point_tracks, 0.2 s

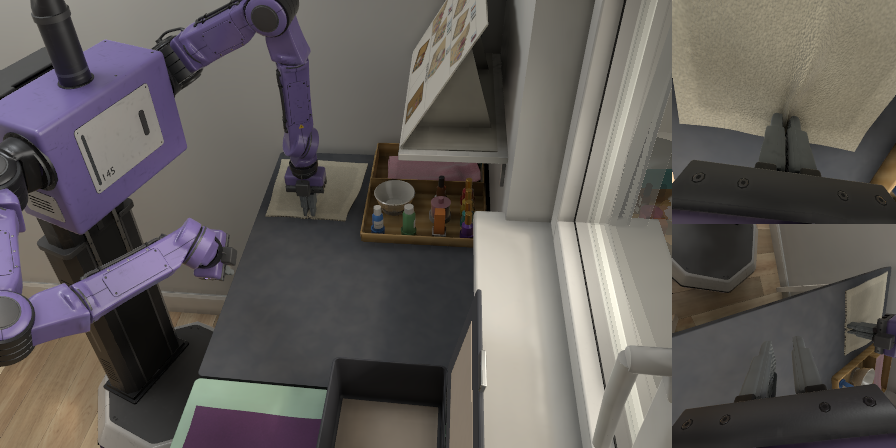R -232 85 1374, 15 24 96, 9 -97 22, 22. L -67 -37 1654, 8 75 65, 99 4 -17, 7. Base. Camera 1829, -7 -75 -66
0: (207.0, 251.9, 1.259)
1: (224.8, 272.6, 1.369)
2: (227.3, 253.0, 1.379)
10: (303.7, 170.9, 1.576)
11: (314.0, 208.8, 1.652)
12: (303.7, 208.4, 1.657)
base: (0.000, 0.000, 0.000)

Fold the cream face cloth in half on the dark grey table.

0: (207.0, 251.8, 1.259)
1: (224.8, 272.5, 1.369)
2: (227.3, 252.9, 1.379)
10: (303.8, 170.5, 1.574)
11: (313.0, 208.5, 1.650)
12: (303.9, 208.1, 1.654)
